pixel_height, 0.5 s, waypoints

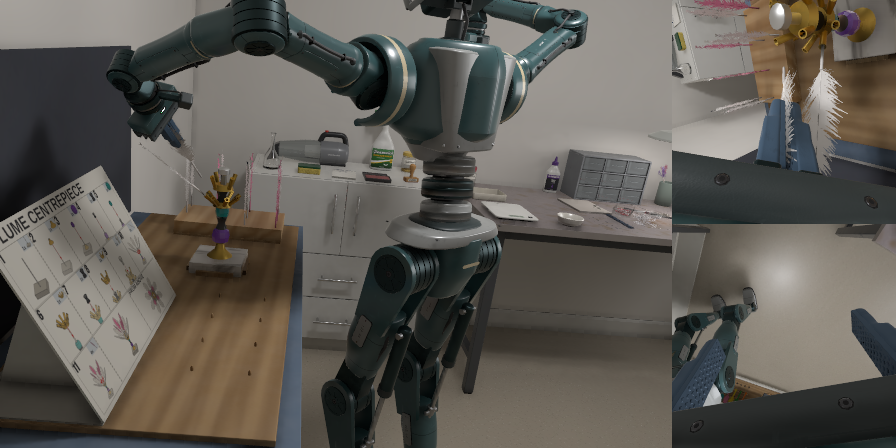R 416 46 1849, 0 100 0, 74 0 67, 110. L -318 232 1224, 26 69 67, -34 72 -60, 1. Base. Camera 548, 3 30 95, 99 -11 0

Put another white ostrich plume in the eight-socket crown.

L180160293505493488499 B500500500
